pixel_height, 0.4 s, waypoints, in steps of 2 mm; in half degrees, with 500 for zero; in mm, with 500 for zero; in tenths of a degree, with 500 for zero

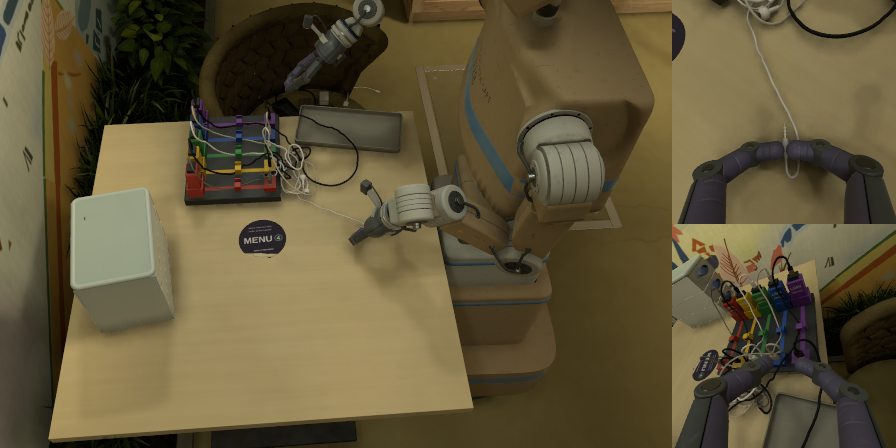R -90 991 1074, -73 58 -36, -12 42 90, 22, tips 0 -19 146, 0 19 147. L 72 1122 767, -34 87 36, 72 0 70, 1, tips 0 10 129, 0 -7 129. Base. Camera 1124, 1 82 57, 100 -1 0

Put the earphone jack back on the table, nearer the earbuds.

R289083066500500500501i500501500 L362229002500500500525t500511501i500486501 B500500500
